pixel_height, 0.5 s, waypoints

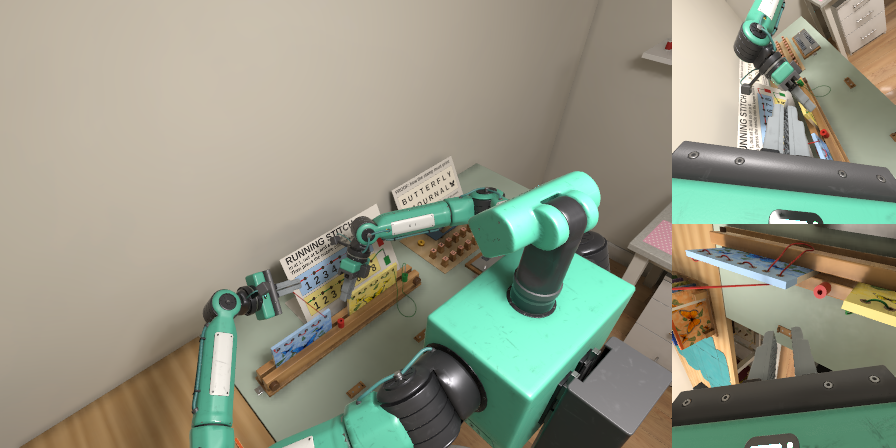R -22 1065 875, -30 85 -44, 43 53 73, 18. L -147 884 767, 72 34 61, 26 68 -69, 3. Base. Camera 1279, -3 66 75, 100 5 0

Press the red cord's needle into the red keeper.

R349296219505483498500 L284242537492471448497 B500500500
